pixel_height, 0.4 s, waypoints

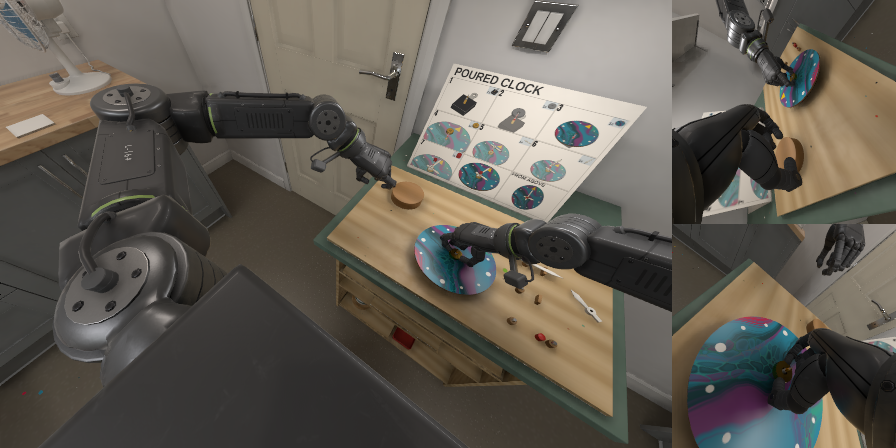R 275 460 252, 1 100 3, -63 -1 78, 12, tips 15 22 90, 15 55 91, 5 38 53, -8 36 47, -18 35 43. L 96 383 401, 19 95 26, -89 6 45, 18, tips 14 -18 90, 14 -61 91, 5 -37 62, -8 -34 55, -18 -33 50. Base. Camera 503, 0 80 59, 100 0 0

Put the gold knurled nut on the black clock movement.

R454255042501581501488t501504498i501491497m500500500r500500500l500500500 L374184121500500500499t500500500i500500500m501500500r500501500l501500500 B500500500
